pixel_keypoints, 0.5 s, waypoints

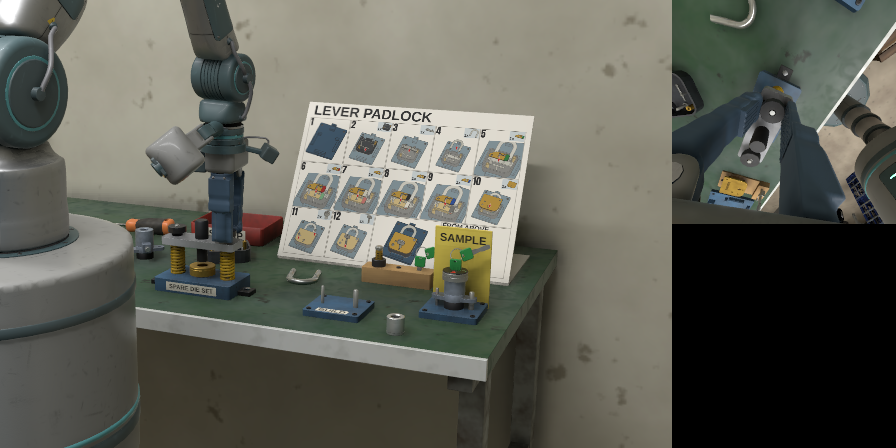R -178 16 1625, -3 97 25, -22 24 -95, 28. Base. Camera 518, 1 -97 -25

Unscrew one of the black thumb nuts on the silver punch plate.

R394402500387507502403521497
